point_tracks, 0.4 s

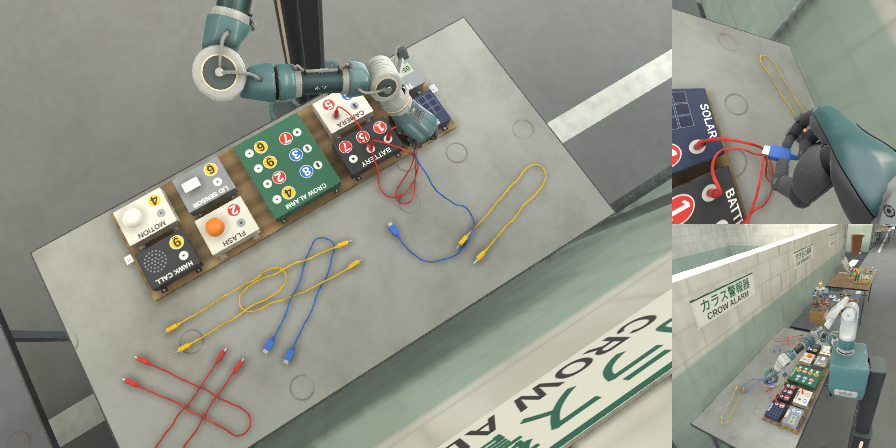R 188 -209 1119, -4 34 94, 94 33 -8, 6, tips 17 32 106, 19 61 108, 6 46 62, -10 43 56, -22 42 50. Base. Camera 1187, 0 -24 -97
0: (423.2, 108.8, 1.007)
1: (407.1, 135.4, 1.120)
2: (417.3, 138.8, 1.118)
3: (0.017, 0.032, 0.106)
4: (0.019, 0.061, 0.108)
5: (0.006, 0.046, 0.062)
6: (-0.010, 0.043, 0.056)
7: (-0.022, 0.042, 0.050)
base: (0.000, 0.000, 0.000)

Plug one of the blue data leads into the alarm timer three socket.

0: (423.3, 108.7, 1.007)
1: (408.4, 135.8, 1.120)
2: (416.2, 138.4, 1.119)
3: (0.017, 0.039, 0.103)
4: (0.020, 0.052, 0.104)
5: (0.006, 0.046, 0.063)
6: (-0.011, 0.043, 0.056)
base: (-0.028, 0.121, -0.242)
